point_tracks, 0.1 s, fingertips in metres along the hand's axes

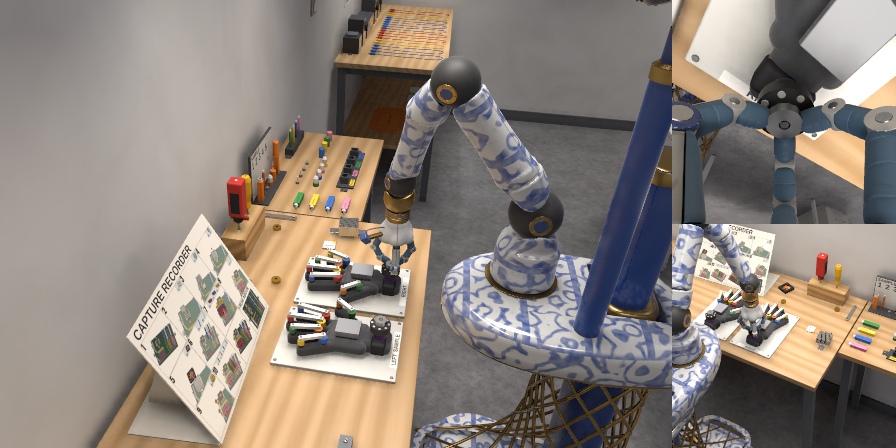R 147 110 1572, -2 84 54, 3 -54 84, 18, tips 0 -20 131, 14 13 132, -10 7 131. Base. Camera 1013, 3 -84 -54
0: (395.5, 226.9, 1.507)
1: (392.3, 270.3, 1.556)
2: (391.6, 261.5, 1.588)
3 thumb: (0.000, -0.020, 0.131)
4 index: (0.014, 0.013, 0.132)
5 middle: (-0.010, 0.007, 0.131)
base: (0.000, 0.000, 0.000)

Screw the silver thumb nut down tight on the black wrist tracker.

0: (394.5, 227.2, 1.504)
1: (389.2, 268.3, 1.562)
2: (393.3, 263.7, 1.578)
3 thumb: (0.000, -0.007, 0.124)
4 index: (0.002, -0.005, 0.119)
5 middle: (0.006, -0.003, 0.117)
